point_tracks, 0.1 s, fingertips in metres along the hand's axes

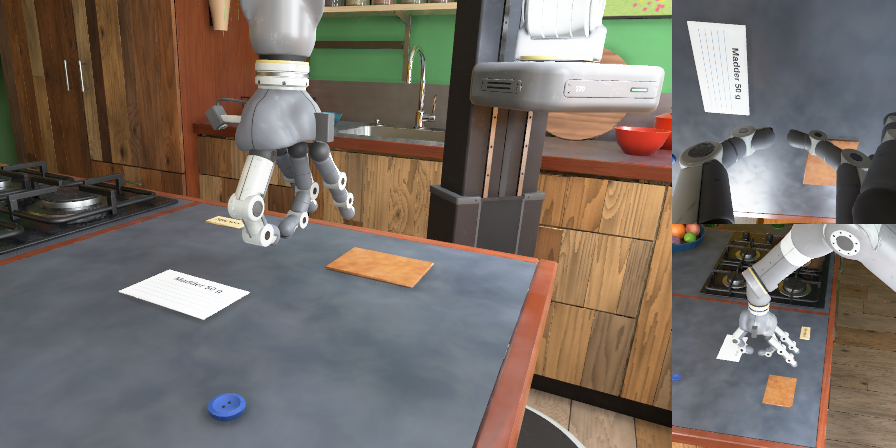R -68 15 607, -4 96 27, 46 -22 86, 13, tips 0 -23 159, 30 125 157, 0 14 160, -30 125 157. Camera 248, 3 -96 -29
0: (280.5, 136.4, 0.575)
1: (271.5, 238.9, 0.593)
2: (286.6, 232.3, 0.621)
3 thumb: (0.000, -0.023, 0.159)
4 index: (0.030, 0.125, 0.157)
5 middle: (0.000, 0.014, 0.160)
6 ring: (-0.030, 0.125, 0.157)

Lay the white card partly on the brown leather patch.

0: (275.8, 134.6, 0.571)
1: (262.4, 239.7, 0.581)
2: (286.3, 229.4, 0.626)
3 thumb: (0.000, -0.032, 0.158)
4 index: (0.030, 0.124, 0.157)
5 middle: (0.000, 0.030, 0.160)
6 ring: (-0.030, 0.124, 0.157)
